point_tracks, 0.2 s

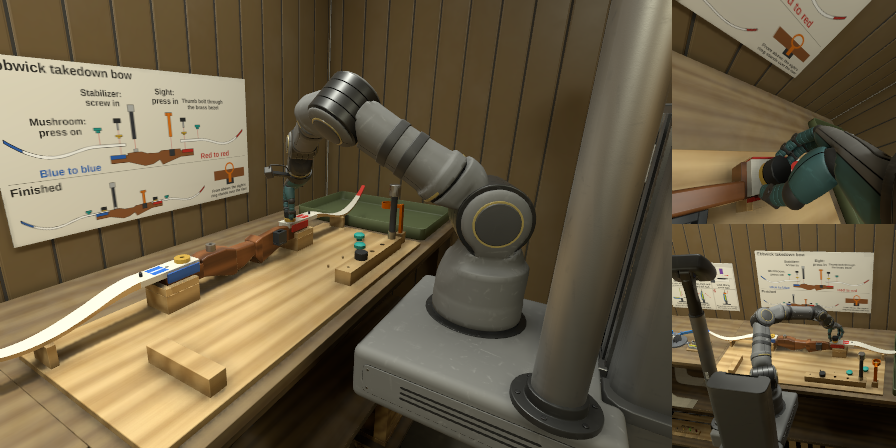R -121 -28 1021, -3 96 28, -24 -27 93, 34, tips 15 15 105, 20 62 105, 5 62 105. Base. Camera 388, 3 -96 -29
0: (289.5, 167.3, 0.988)
1: (291.1, 214.9, 0.996)
2: (288.4, 209.9, 1.046)
3: (0.015, 0.015, 0.105)
4: (0.020, 0.062, 0.105)
5: (0.005, 0.062, 0.105)
base: (0.000, 0.000, 0.000)

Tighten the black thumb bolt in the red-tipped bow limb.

0: (289.2, 166.4, 0.985)
1: (297.0, 213.3, 1.004)
2: (282.8, 209.6, 1.036)
3: (0.013, 0.016, 0.105)
4: (0.020, 0.061, 0.105)
